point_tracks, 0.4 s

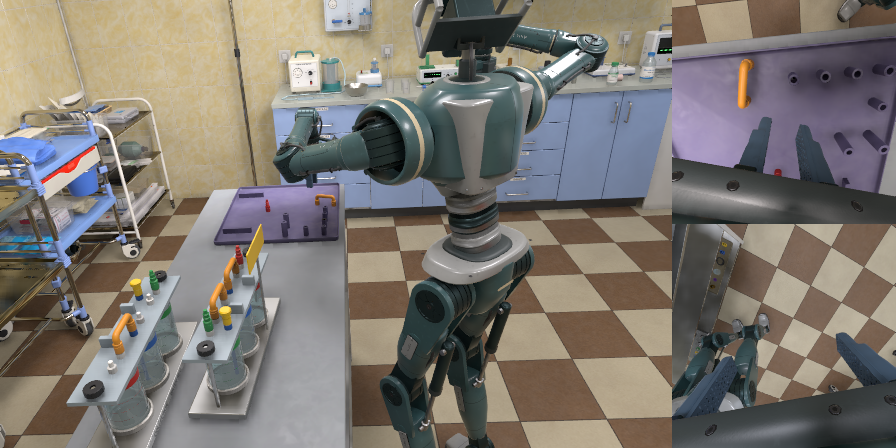R 440 -392 1552, 5 89 46, 78 -33 54, 110. L -78 -137 1607, 5 89 46, -33 45 -83, 29. Base. Camera 731, -5 -89 -46
0: (478.7, 57.9, 1.497)
1: (462.4, 101.8, 1.517)
2: (488.4, 93.8, 1.587)
10: (308.2, 145.2, 1.552)
11: (308.2, 183.6, 1.586)
12: (313.7, 177.9, 1.627)
base: (0.000, 0.000, 0.000)

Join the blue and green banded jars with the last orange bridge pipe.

10: (320.9, 151.6, 1.616)
11: (321.1, 188.4, 1.651)
12: (325.4, 182.8, 1.692)
